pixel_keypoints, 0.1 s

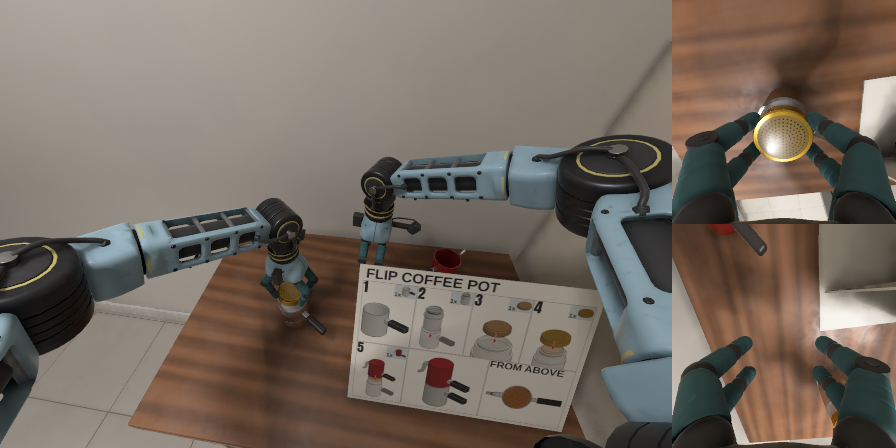R 90 75 667, 0 72 69, -26 67 -70, 65, tips 19 -40 131, 19 41 131, -19 40 131, -19 -40 131. L -104 156 635, 0 72 69, 95 21 -21, 45, tips 20 30 130, 19 -32 131, -19 -32 131, -19 31 130. Base. Camera 665, 0 -73 -69

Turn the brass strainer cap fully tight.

R541490503538527498532562506i500500500m500500500r500500500 L449555516462612505449593523t499478494i500536487m500536487r500466487 B500500500
